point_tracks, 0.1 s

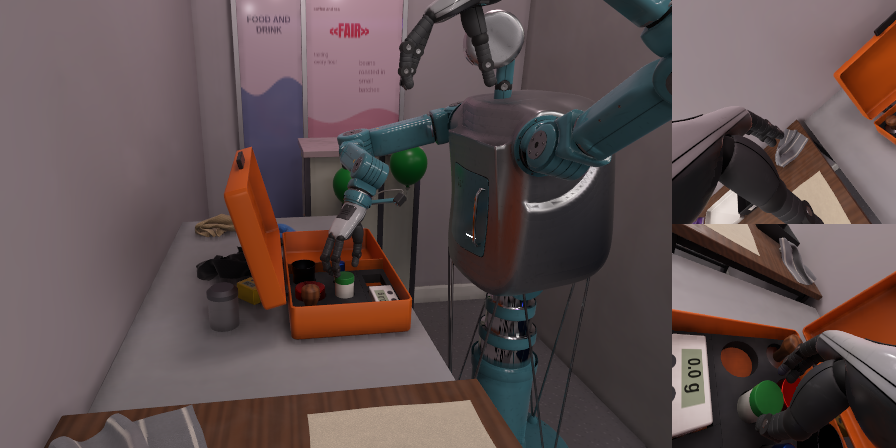R 20 94 1105, 0 95 31, -64 24 -73, 54, tips 15 12 124, 21 81 125, 4 81 125. L 153 -197 673, 0 95 31, 99 -5 14, 96, tips 15 12 123, 21 -106 124, 4 -106 125. Base. Camera 1340, 0 -95 -31
0: (344.7, 213.5, 1.067)
1: (354.3, 260.4, 1.132)
2: (333.5, 270.3, 1.078)
3: (0.015, 0.012, 0.124)
4: (0.021, 0.081, 0.125)
5: (0.004, 0.081, 0.125)
10: (454.2, -20.7, 0.635)
11: (488.5, 76.8, 0.681)
12: (406.2, 77.6, 0.665)
13: (0.015, 0.012, 0.123)
14: (0.021, -0.106, 0.124)
15: (0.004, -0.106, 0.125)
base: (0.000, 0.000, 0.000)

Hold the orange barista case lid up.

0: (344.7, 210.0, 1.065)
1: (354.4, 257.1, 1.129)
2: (333.5, 266.9, 1.075)
4: (0.021, 0.082, 0.125)
